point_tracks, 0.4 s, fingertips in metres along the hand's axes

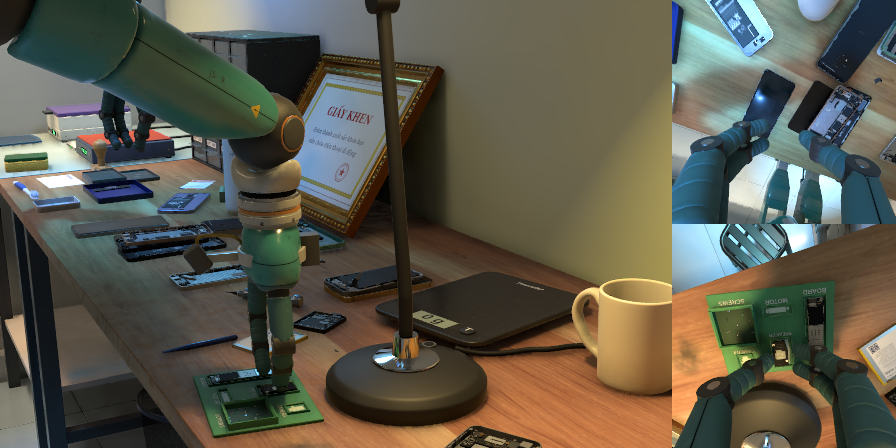R -59 140 921, 3 97 25, -22 -24 94, 19, tips 0 -20 147, 12 17 147, -12 17 147. L -340 -138 1532, 2 97 24, 73 15 -67, 32, tips 0 25 145, 12 -24 146, -12 -24 147. Base. Camera 391, -2 -97 -25
0: (270.5, 247.9, 0.891)
1: (279.4, 371.7, 0.902)
2: (272.9, 356.5, 0.940)
3 thumb: (0.000, -0.020, 0.147)
4 index: (0.012, 0.017, 0.147)
5 middle: (-0.012, 0.017, 0.147)
10: (123.7, 66.0, 1.503)
11: (138.6, 140.8, 1.515)
12: (120.5, 138.0, 1.550)
13 thumb: (0.000, 0.025, 0.145)
14 index: (0.012, -0.024, 0.146)
15 middle: (-0.012, -0.024, 0.147)
base: (0.000, 0.000, 0.000)

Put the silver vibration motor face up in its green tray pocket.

0: (286.7, 198.2, 0.883)
1: (295.4, 323.3, 0.896)
2: (288.6, 310.5, 0.931)
3 thumb: (0.000, -0.018, 0.146)
5 middle: (-0.012, 0.017, 0.146)
10: (123.7, 66.0, 1.503)
11: (138.6, 140.8, 1.515)
12: (120.4, 138.0, 1.550)
15 middle: (-0.012, -0.023, 0.147)
